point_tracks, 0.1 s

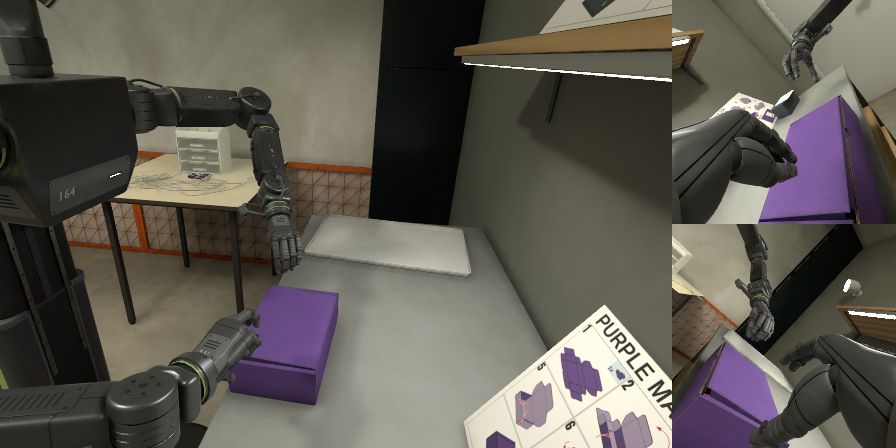R -148 195 597, 21 46 86, 28 -88 39, 73, tips 13 -4 104, 20 81 106, 5 83 105, -8 34 56, -18 33 50. L -122 95 839, 8 100 5, -28 -2 96, 0, tips 13 -37 104, 18 -48 106, 3 -49 105, -11 -48 102, -23 -64 92. Base. Camera 1392, 3 -91 -40
0: (200.2, 331.8, 0.493)
1: (228.4, 378.9, 0.579)
2: (251.0, 318.9, 0.615)
3: (0.013, -0.004, 0.104)
4: (0.020, 0.081, 0.106)
5: (0.005, 0.083, 0.105)
6: (-0.008, 0.034, 0.056)
7: (-0.018, 0.033, 0.050)
10: (274.5, 212.0, 0.834)
11: (278.7, 265.9, 0.849)
12: (279.9, 267.1, 0.830)
13: (0.013, -0.037, 0.104)
14: (0.018, -0.048, 0.106)
15: (0.003, -0.049, 0.105)
16: (-0.011, -0.048, 0.102)
17: (-0.023, -0.064, 0.092)
base: (0.000, 0.000, 0.000)

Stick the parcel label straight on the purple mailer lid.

0: (188.4, 355.7, 0.470)
1: (233.2, 395.2, 0.555)
2: (257.1, 347.5, 0.576)
3: (0.013, 0.008, 0.104)
4: (0.020, 0.070, 0.106)
5: (0.005, 0.071, 0.105)
10: (271.2, 221.8, 0.845)
11: (275.4, 274.8, 0.861)
12: (276.6, 276.2, 0.841)
14: (0.018, -0.042, 0.105)
15: (0.003, -0.044, 0.105)
16: (-0.011, -0.042, 0.102)
17: (-0.023, -0.059, 0.092)
